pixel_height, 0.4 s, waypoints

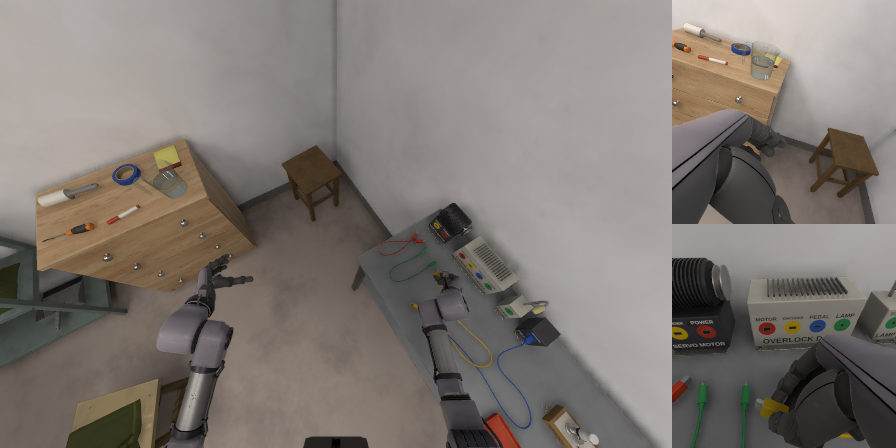R 394 864 178, -24 84 48, 97 19 14, 6, tips 15 37 124, 21 59 125, 5 58 125, -12 42 56, -28 39 51. L -299 666 161, 54 67 52, 80 -21 -56, 96, tips 15 12 123, 26 -105 124, 5 -106 125, -16 -106 122, -40 -102 103. Base. Head 0 65. Camera 938, 0 91 42, 100 0 0

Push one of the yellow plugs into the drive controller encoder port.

R447275084516532546494t504525490i499486495m500488494r500501499l500501499 L236268272t500500500m500500500 B500500500 E500500
